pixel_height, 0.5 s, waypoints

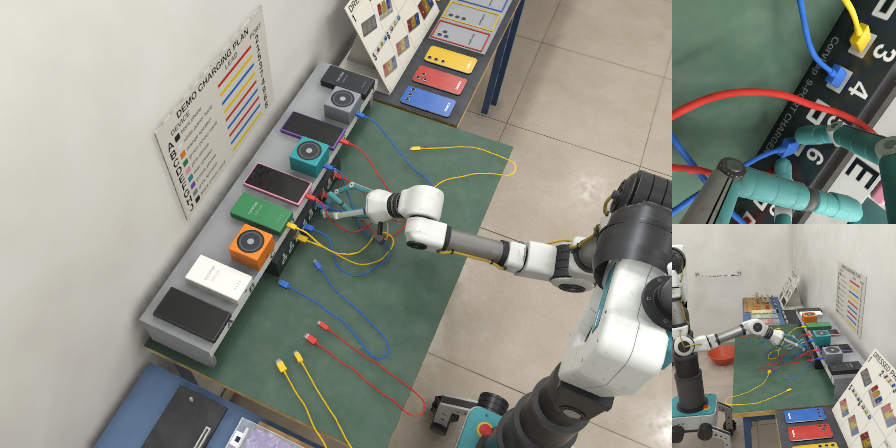R -35 1349 940, -77 54 34, -49 -84 23, 47, tips 0 53 154, 15 9 199, -16 8 200. Base. Camera 1385, -1 83 55, 100 1 0

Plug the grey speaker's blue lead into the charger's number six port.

R332209032499497496501t500500500i500500500m501500500 B500501500
